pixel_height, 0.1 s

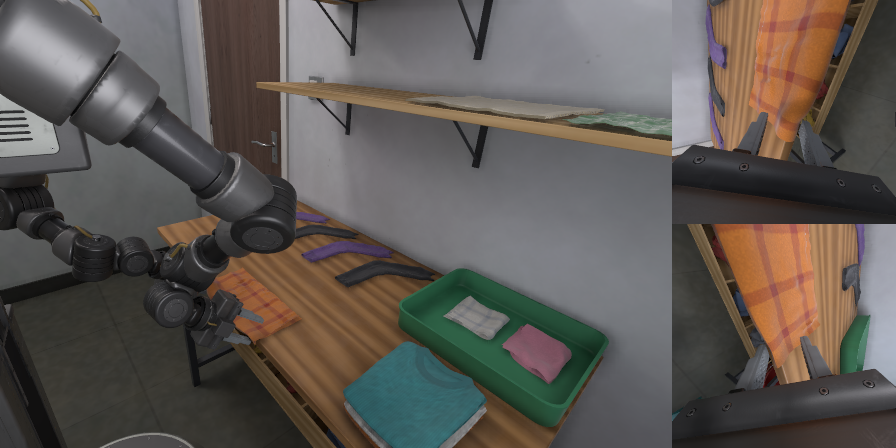R -166 567 642, 63 64 44, 49 -76 43, 45. L -328 566 825, 57 64 51, -48 77 -43, 45. Base. Camera 585, 2 41 91, 100 -5 0

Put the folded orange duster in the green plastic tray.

R249329017500500500482 L205282017500500500483 B500500500
